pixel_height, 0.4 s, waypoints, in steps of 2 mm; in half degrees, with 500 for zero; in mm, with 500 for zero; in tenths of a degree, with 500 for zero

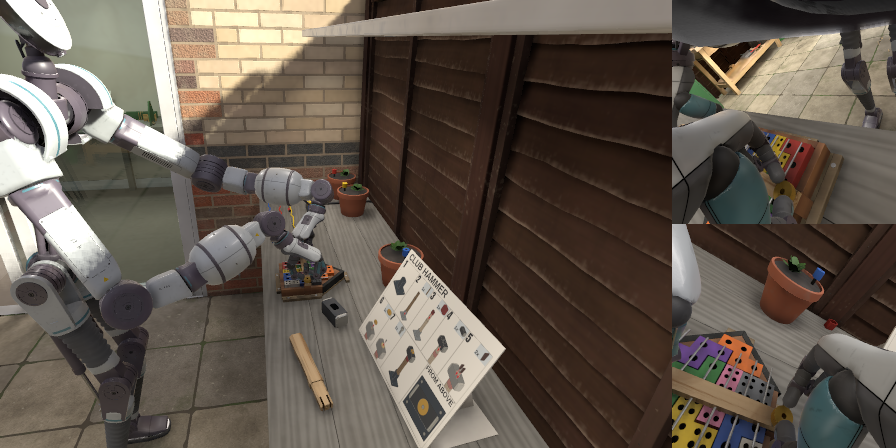R -84 743 1140, 0 100 1, 100 0 2, 7, tips 24 38 133, 27 76 136, 8 56 79. L -113 745 1314, 0 100 1, 46 -1 89, 8, tips 24 -38 133, 27 -77 135, 9 -56 79. Base. Camera 1571, 1 42 91, 100 -2 0

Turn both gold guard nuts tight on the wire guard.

R307279414500500500507t500495500i499506500m500500506 L302254413500500500504t500504500i500496500m500500501 B500500500
